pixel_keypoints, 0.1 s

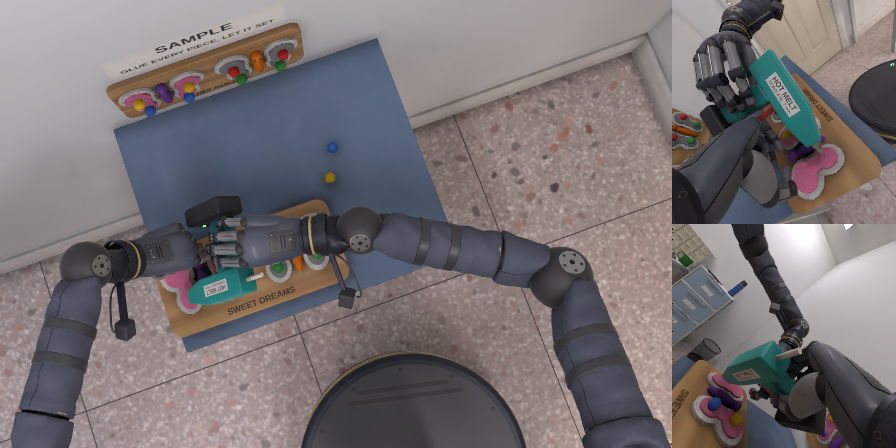R -173 45 1263, -72 3 69, -68 14 -72, 22, tips 15 26 125, 21 64 125, 4 63 125, -12 61 122, -29 60 109. L -250 68 1337, 1 14 99, -94 33 -4, 12, tips 17 -27 106, 17 -66 108, 7 -44 74, -10 -40 66, -21 -39 59. Base. Camera 2164, 0 -14 -99

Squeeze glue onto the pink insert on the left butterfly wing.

R442541500397539495384543504t498533487i499484494m500492496r501495498l500499500 L340546494344563494365552494t500500500i500500500m500500500r500500500l500500500
